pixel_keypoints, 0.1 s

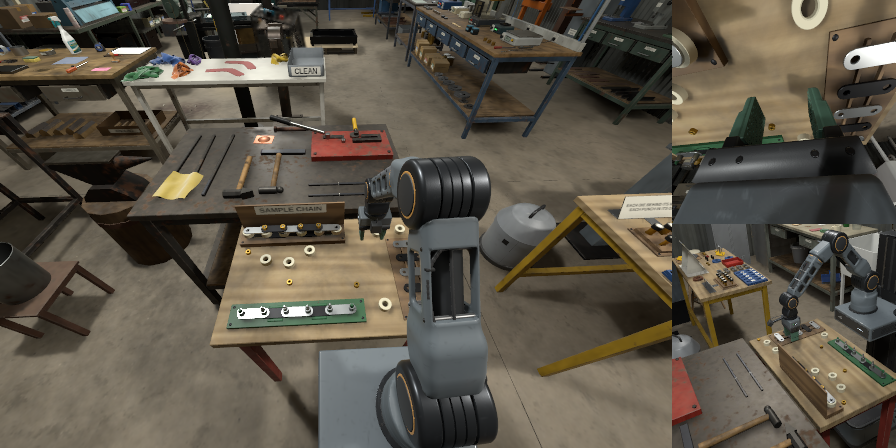R 118 32 813, 0 67 74, 100 -3 3, 55. Base. Camera 724, 0 -66 -75

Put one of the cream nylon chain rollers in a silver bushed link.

R545455553530494548550493548 B500500500
